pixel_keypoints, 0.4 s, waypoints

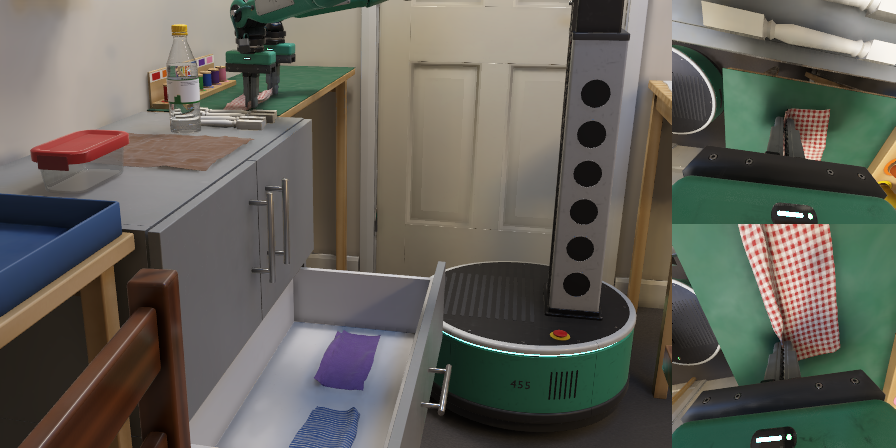R -167 -355 2024, -2 95 32, -97 -10 21, 3. L -203 -293 1843, -2 95 32, -97 -9 21, 4. Base. Camera 1127, 0 -95 -32

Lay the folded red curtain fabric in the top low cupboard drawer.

R438161485444233485433232486 L415166484415245483421245484 B500500500
